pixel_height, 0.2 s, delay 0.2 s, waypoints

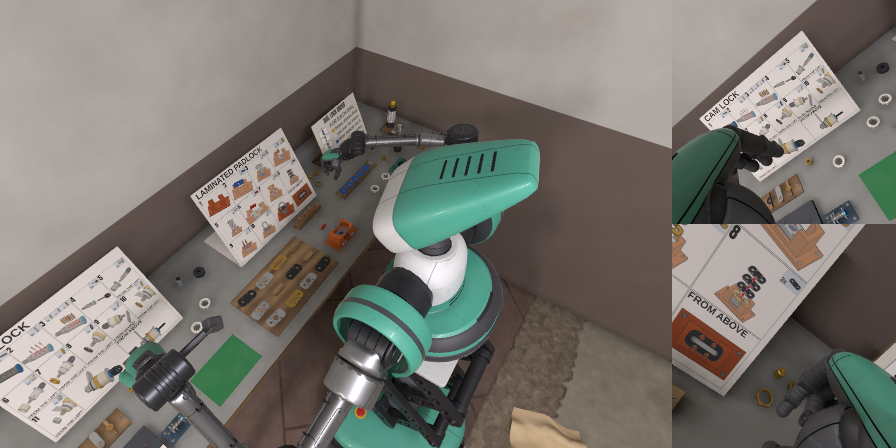R -20 1019 1085, 0 100 2, -79 -1 61, 12, tips 15 27 125, 15 66 126, 6 44 74, -9 40 66, -21 39 59. L -316 745 249, 0 100 0, 82 0 -57, 96, tips 15 12 123, 21 -106 124, 4 -106 125, -13 -107 122, -28 -104 102. Base. Camera 1127, 0 77 64, 100 0 0

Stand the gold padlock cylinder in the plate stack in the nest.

R324166108500504500501t500500500i500500500m500500500r500500499l500500500 L168373381500500500500 B499500500
